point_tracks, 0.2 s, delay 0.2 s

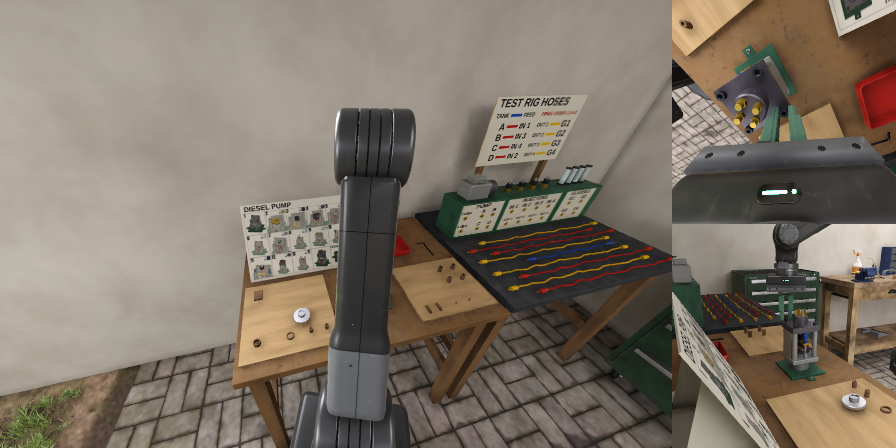R 145 118 794, 0 84 55, 19 -54 82, 12. Base. Camera 700, 0 -84 -55
0: (381.4, 228.8, 0.728)
1: (377.4, 261.0, 0.780)
2: (377.7, 254.7, 0.807)
base: (0.000, 0.000, 0.000)

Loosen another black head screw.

0: (381.3, 228.4, 0.727)
1: (379.8, 259.1, 0.786)
2: (375.3, 256.0, 0.799)
